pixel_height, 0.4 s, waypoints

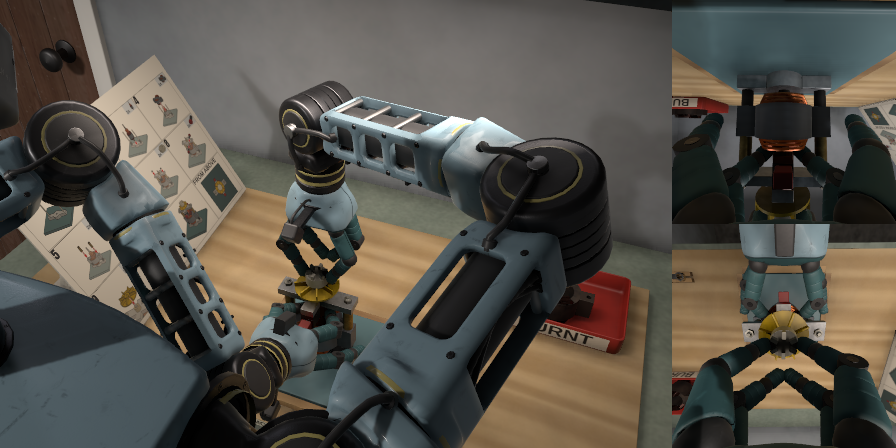R -26 592 638, 0 100 0, -92 0 39, 24, tips 18 -20 130, 19 20 131, -19 6 127, -19 -6 127. L -40 680 607, 36 45 82, -92 0 40, 112, tips 18 71 129, 19 -70 129, -19 -18 131, -19 16 131. Base. Camera 780, -1 64 77, 100 1 0

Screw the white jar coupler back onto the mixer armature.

R320261187500477500503t500498500i500502500m500502500r500498500 L313325095499500501500t500500500i500500500m500518493r500483493 B500500500
